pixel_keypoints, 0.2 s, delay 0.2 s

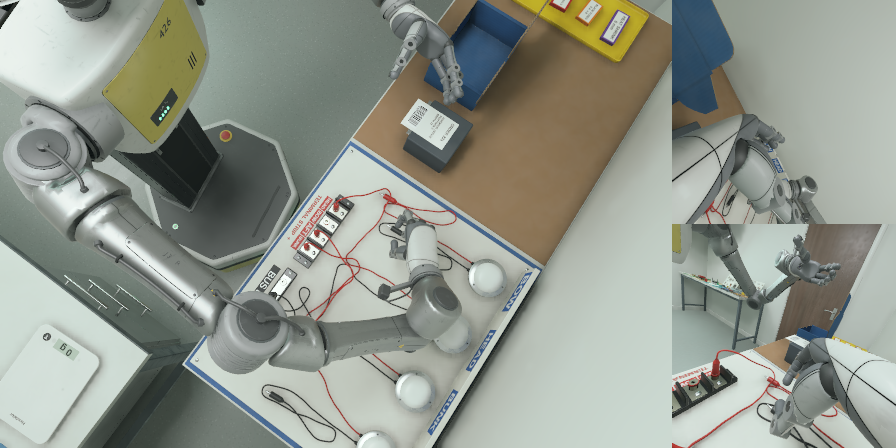R 130 22 1030, -29 -12 95, 26 -96 -4, 12, tips 16 31 122, 18 71 124, 6 47 81, -11 43 72. L 160 -252 835, -13 95 -29, -92 -23 -32, 104, tips 9 10 133, 25 -112 135, 6 -113 135, -11 -113 131. Base. Camera 1093, 2 -20 -98

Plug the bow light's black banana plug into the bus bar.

R594530540558524526563509530t500500500i500500500m500500500r500500500 L594203500559269500618303500 B500500500
